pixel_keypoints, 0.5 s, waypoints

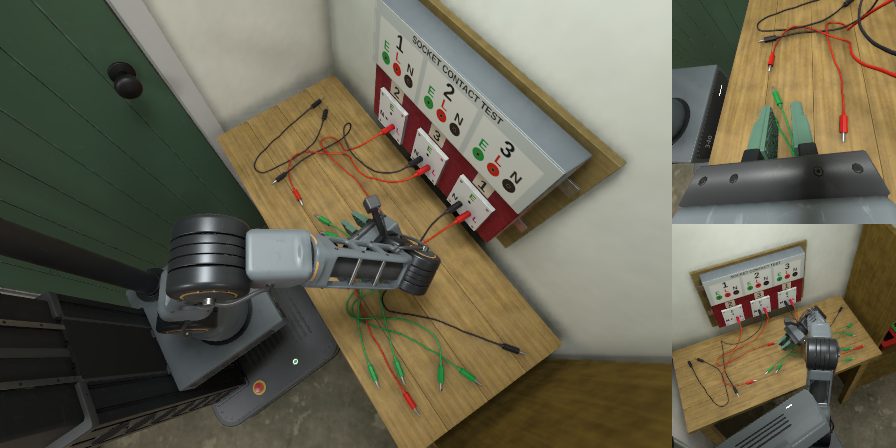R 39 0 716, -53 -42 74, 75 -63 18, 19. Base. Camera 1541, -7 -36 -93

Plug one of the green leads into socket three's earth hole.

R542528586498514566507495569
